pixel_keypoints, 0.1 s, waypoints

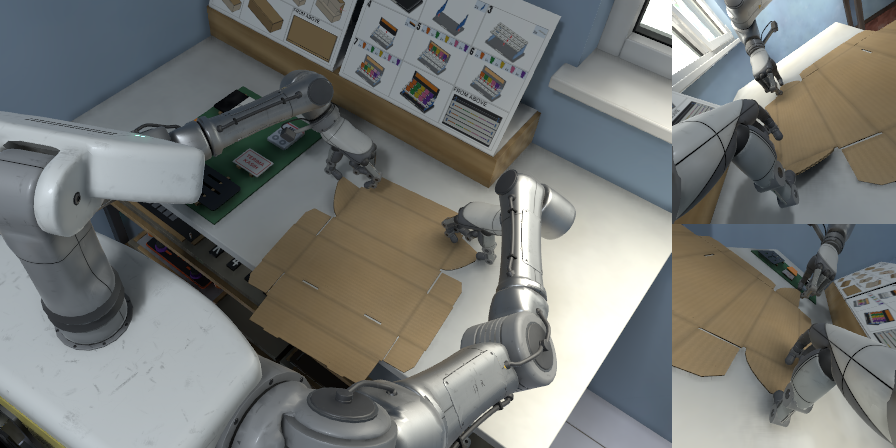R 263 51 1348, -6 60 80, -74 -56 36, 29, tips 14 18 122, 17 80 123, 6 47 80, -11 43 71. L 39 -86 1406, 6 66 75, -91 -26 31, 34, tips 14 -13 121, 17 -81 123, 7 -47 80, -11 -43 71. Base. Camera 1854, 1 -64 -77

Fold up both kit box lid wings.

R640483503632543505619530500t500505501i501498500m500500499r500500499 L511372499514436494530441495t503483498i500500500m500500500r500500500 B500500500
